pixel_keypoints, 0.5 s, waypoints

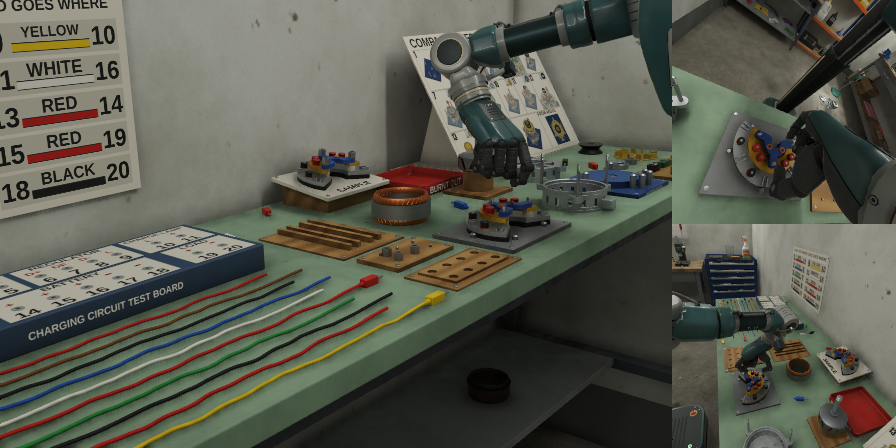R 268 -64 1312, 2 94 35, 53 28 -80, 29, tips 16 17 107, 16 78 108, 6 44 74, -10 40 66, -21 39 60. Base. Camera 368, -4 -96 -27

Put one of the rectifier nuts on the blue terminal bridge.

R666332500647432507677448492t502480517i499522518m500500499r500500499l500500499 B500501500
